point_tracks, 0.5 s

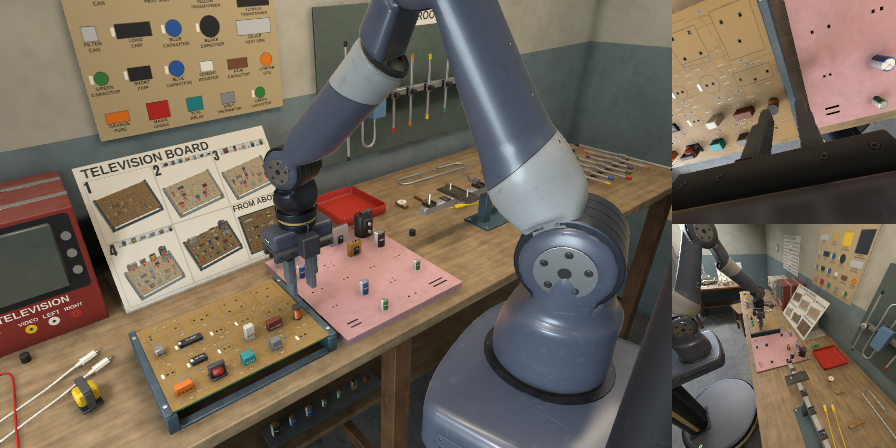R -60 105 825, 3 88 46, 82 -29 49, 28. Base. Camera 564, -4 -88 -47
0: (296.2, 222.5, 0.769)
1: (289.1, 287.5, 0.813)
2: (312.4, 278.1, 0.836)
base: (0.000, 0.000, 0.000)

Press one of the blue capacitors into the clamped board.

0: (349.7, 210.6, 0.831)
1: (340.9, 271.4, 0.876)
2: (361.2, 262.9, 0.899)
